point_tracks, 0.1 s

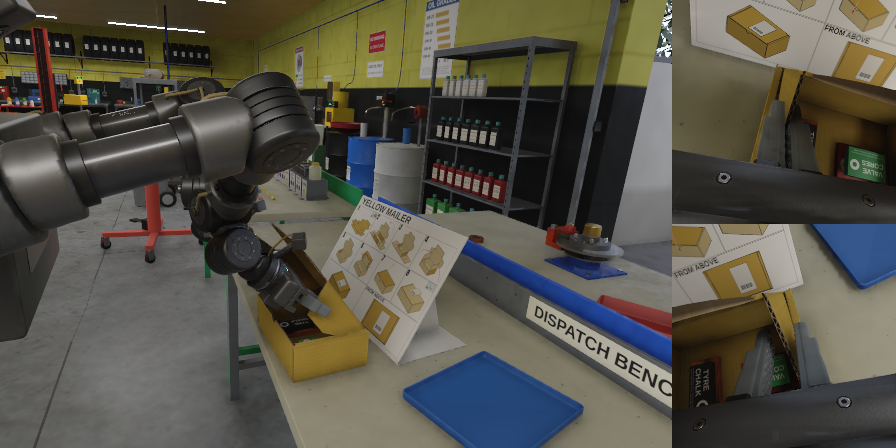R -29 157 830, 69 53 49, 37 31 -87, 20. L -120 100 1015, 67 53 52, 48 23 -85, 2. Base. Camera 1327, 5 -96 -28
0: (271.9, 275.7, 0.772)
1: (316.4, 300.6, 0.847)
2: (323.6, 310.5, 0.813)
10: (243.2, 239.7, 0.952)
11: (285.2, 267.2, 1.005)
12: (281.7, 264.3, 1.024)
base: (0.000, 0.000, 0.000)

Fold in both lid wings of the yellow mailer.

0: (271.9, 274.8, 0.771)
1: (316.1, 300.1, 0.847)
2: (323.2, 310.1, 0.812)
10: (243.4, 239.7, 0.953)
11: (285.2, 267.1, 1.006)
12: (282.0, 264.5, 1.023)
